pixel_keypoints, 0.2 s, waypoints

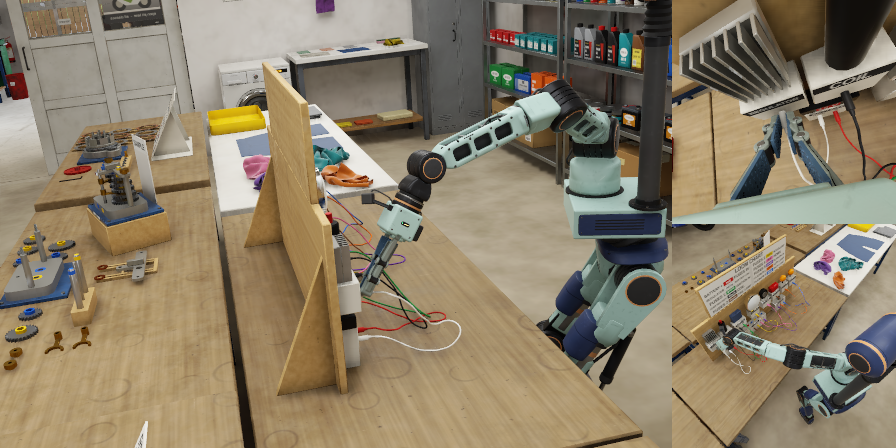R 67 130 1511, -44 90 6, -17 -15 97, 10. Base. Camera 855, -10 -93 -34

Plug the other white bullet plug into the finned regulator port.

R556513501532590504530587497 B500500500
